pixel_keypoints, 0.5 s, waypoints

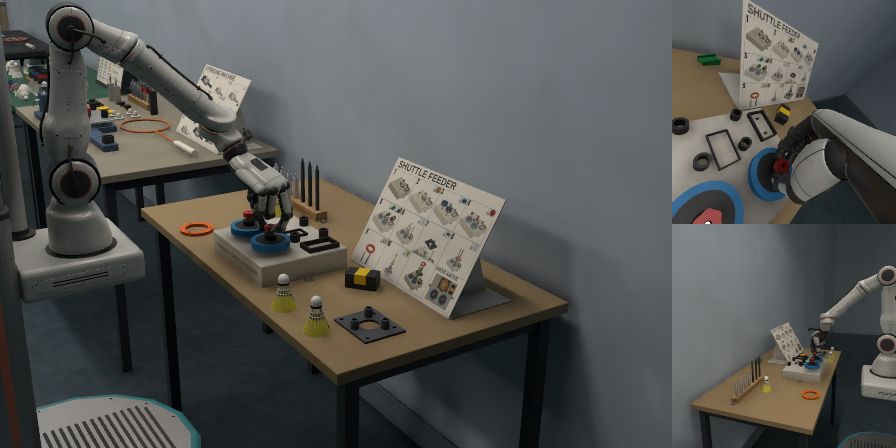R -170 4 2159, 0 94 35, 88 17 -44, 19, tips 21 47 176, 34 87 177, 8 88 177, -14 58 85, -30 57 77. Base. Camera 875, 0 -94 -35

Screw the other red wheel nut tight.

R433434500433499501435504498t503528490i498488496m500488495r500502495l500502496
